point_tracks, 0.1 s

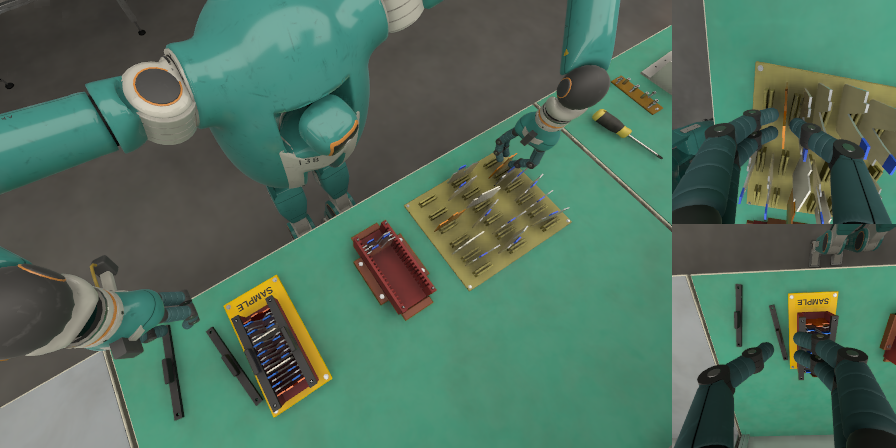R -253 153 460, 3 36 93, 85 -50 17, 21, tips 0 -20 145, 12 18 147, -12 18 147. L 433 -163 750, -1 33 94, 61 75 -25, 12, tips 0 15 145, 12 -14 146, -12 -14 146. Base. Camera 713, -3 -36 -93
0: (114.9, 318.1, 0.348)
1: (157.7, 330.3, 0.457)
2: (183.0, 315.4, 0.464)
3: (0.000, -0.020, 0.145)
4: (0.012, 0.018, 0.147)
5: (-0.012, 0.018, 0.147)
10: (539.2, 127.8, 0.636)
11: (512.9, 162.3, 0.746)
12: (503.2, 153.5, 0.754)
13: (0.000, 0.015, 0.145)
14: (0.012, -0.014, 0.146)
15: (-0.012, -0.014, 0.146)
base: (0.000, 0.000, 0.000)

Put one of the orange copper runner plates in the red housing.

0: (114.8, 318.1, 0.348)
1: (157.6, 330.3, 0.457)
2: (183.0, 315.3, 0.464)
4: (0.012, 0.019, 0.146)
5: (-0.012, 0.019, 0.146)
10: (539.1, 127.9, 0.636)
11: (512.2, 161.8, 0.746)
12: (503.7, 154.1, 0.753)
13: (0.000, 0.011, 0.145)
14: (0.012, -0.011, 0.146)
15: (-0.012, -0.010, 0.146)
